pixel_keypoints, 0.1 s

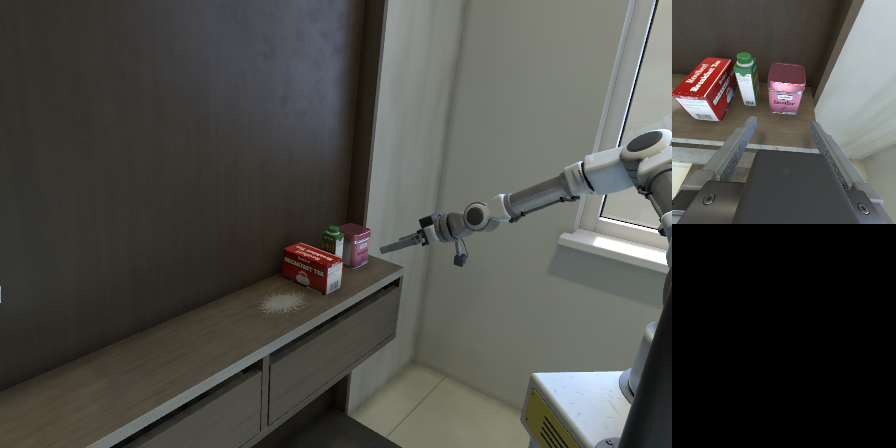R 148 52 1249, -71 28 65, 61 -22 76, 80. Camera 543, 7 -94 -33

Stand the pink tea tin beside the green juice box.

done
